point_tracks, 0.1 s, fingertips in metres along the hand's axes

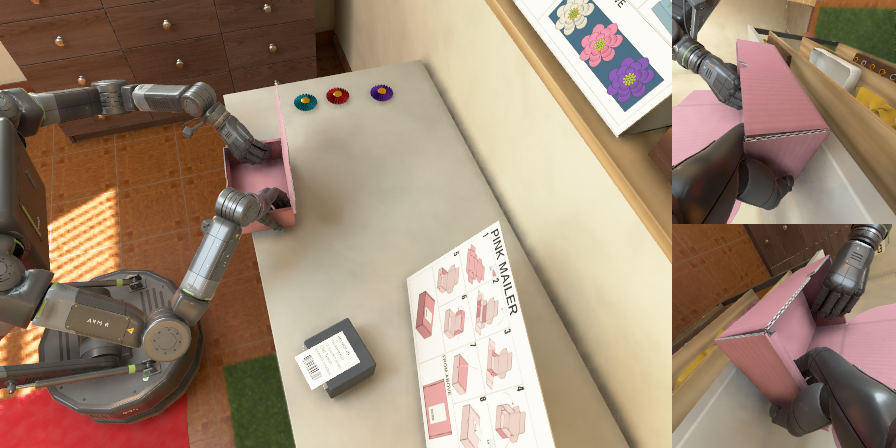R -149 -8 1245, 48 51 71, -17 -74 65, 19, tips 15 29 125, 21 63 126, 4 62 126, -13 63 122, -27 67 110. L -208 -194 1360, 66 20 72, -30 -81 50, 4, tips 13 -38 122, 21 -56 124, 3 -58 124, -13 -60 121, -28 -60 109. Base. Camera 1878, 1 -53 -85
0: (248.8, 194.2, 1.159)
1: (277.8, 225.7, 1.232)
2: (276.5, 214.6, 1.257)
3 thumb: (0.015, 0.029, 0.125)
4 index: (0.021, 0.063, 0.126)
5 middle: (0.004, 0.062, 0.126)
6 ring: (-0.013, 0.063, 0.122)
7 little: (-0.027, 0.067, 0.110)
10: (225.6, 140.4, 1.273)
11: (259.9, 151.0, 1.366)
12: (261.9, 157.3, 1.354)
13 thumb: (0.013, -0.038, 0.122)
14 index: (0.021, -0.056, 0.124)
15 middle: (0.003, -0.058, 0.124)
16 ring: (-0.013, -0.060, 0.121)
17 little: (-0.028, -0.060, 0.109)
base: (0.000, 0.000, 0.000)

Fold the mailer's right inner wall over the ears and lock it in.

0: (250.0, 197.9, 1.155)
1: (278.5, 226.7, 1.236)
2: (277.1, 215.3, 1.257)
3 thumb: (0.015, 0.027, 0.124)
4 index: (0.021, 0.062, 0.126)
5 middle: (0.004, 0.056, 0.126)
6 ring: (-0.013, 0.057, 0.122)
7 little: (-0.027, 0.061, 0.110)
10: (226.5, 145.3, 1.292)
11: (260.7, 155.8, 1.383)
12: (262.2, 161.1, 1.373)
13 thumb: (0.019, -0.067, 0.109)
14 index: (0.020, -0.043, 0.118)
15 middle: (0.004, -0.052, 0.122)
16 ring: (-0.012, -0.057, 0.120)
17 little: (-0.028, -0.059, 0.108)
